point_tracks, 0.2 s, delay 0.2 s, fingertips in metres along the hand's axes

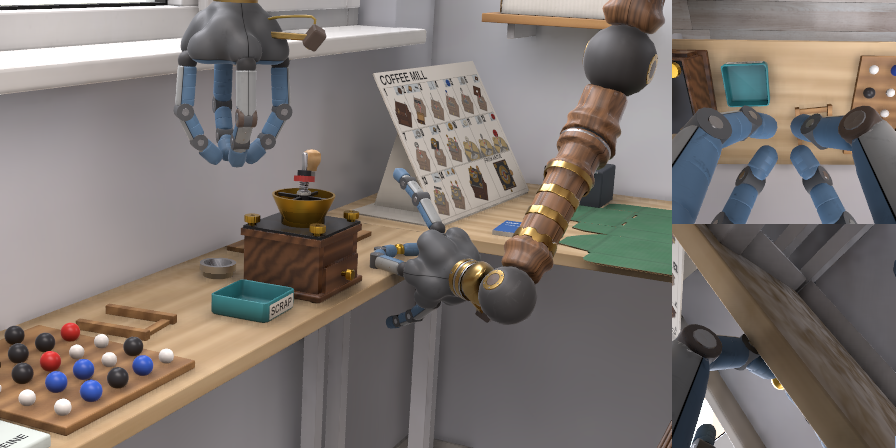R 98 41 1811, -51 -21 83, -86 8 -50, 13, tips 0 -16 162, 123 0 174, -1 17 162, -122 0 174. L -127 -92 1381, -4 97 22, 32 22 -92, 25, tips 0 22 179, 22 0 179, 0 -22 179, -22 0 179. Camera 461, 4 -97 -23
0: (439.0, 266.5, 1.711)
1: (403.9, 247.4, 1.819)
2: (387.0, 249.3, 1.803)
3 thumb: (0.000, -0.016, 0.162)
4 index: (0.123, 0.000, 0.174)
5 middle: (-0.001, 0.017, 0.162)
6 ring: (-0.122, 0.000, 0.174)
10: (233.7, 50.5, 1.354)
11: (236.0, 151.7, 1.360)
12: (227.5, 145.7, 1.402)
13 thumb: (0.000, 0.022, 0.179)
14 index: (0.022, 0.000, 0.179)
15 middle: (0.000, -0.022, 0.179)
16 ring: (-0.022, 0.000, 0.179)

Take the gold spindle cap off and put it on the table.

0: (438.9, 266.4, 1.711)
1: (405.0, 247.1, 1.820)
2: (385.7, 249.3, 1.802)
3 thumb: (0.000, -0.019, 0.162)
4 index: (0.117, 0.000, 0.176)
5 middle: (-0.001, 0.020, 0.162)
6 ring: (-0.118, 0.000, 0.176)
10: (233.4, 50.7, 1.354)
11: (235.8, 151.8, 1.360)
12: (227.2, 145.8, 1.402)
15 middle: (0.000, -0.023, 0.179)
16 ring: (-0.023, 0.000, 0.179)
